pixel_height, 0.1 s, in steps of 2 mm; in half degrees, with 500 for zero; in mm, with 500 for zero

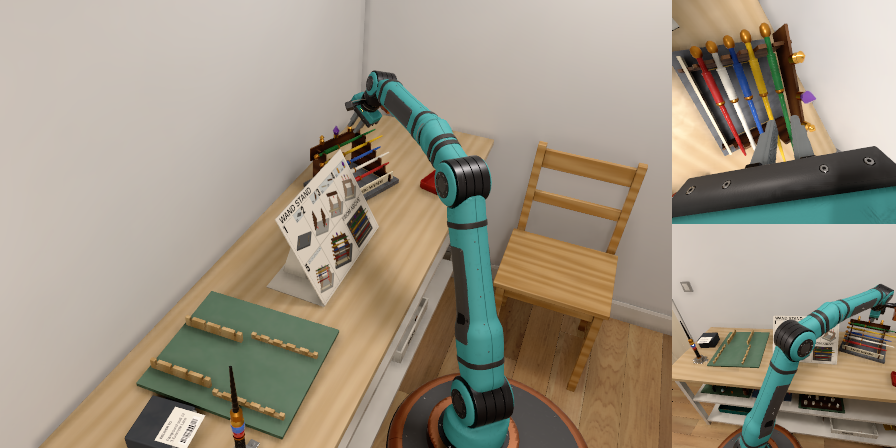R 85 1004 1901, -35 86 37, -60 -51 62, 19. Camera 2004, 1 60 80, 100 -2 0

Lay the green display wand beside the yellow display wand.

R357117520499500500500
